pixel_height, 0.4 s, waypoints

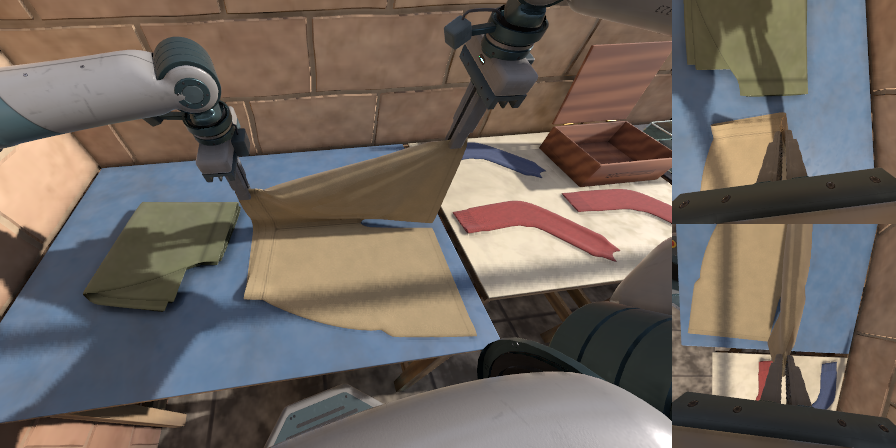R 230 293 452, -1 98 19, -10 -19 98, 7. L -199 401 420, -2 98 19, -10 -19 98, 7. Base. Head -19 50. Camera 566, 0 77 63, 100 0 0

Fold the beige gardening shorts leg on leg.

R458148267502500500501 L243196161502500500501 B500500500
